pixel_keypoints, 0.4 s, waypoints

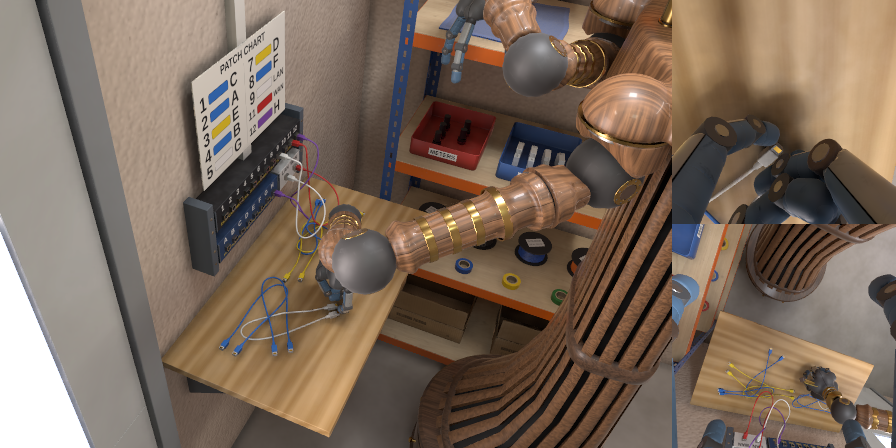R 349 -378 1455, 8 87 49, -71 40 -58, 195, tips 0 -110 179, 109 0 179, 0 109 179, -109 0 179. L 10 205 1630, -4 75 66, 95 -17 25, 0, tips 0 -21 147, 20 0 179, 0 25 104, -20 0 179. Base. Camera 1254, 5 -75 -66

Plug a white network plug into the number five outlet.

R648182500t500500500i500500500m500500500r500500500 L494571496495617497488619497t500495493i500500499m500501507r499500501 B500500500
